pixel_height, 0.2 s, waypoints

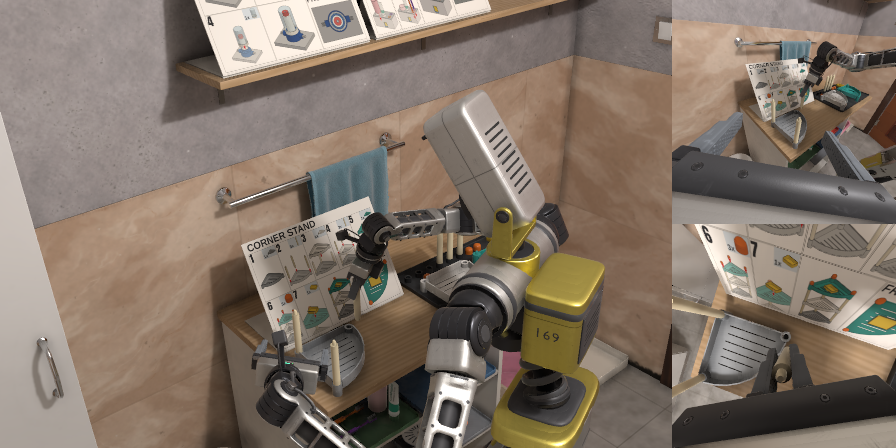R -10 1025 1545, -31 94 13, 37 0 93, 17. L -132 878 1123, 5 24 97, 98 17 -10, 110. Base. Camera 1171, -3 47 88, 100 6 0

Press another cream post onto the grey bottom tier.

R351291144500500500483 B500500500
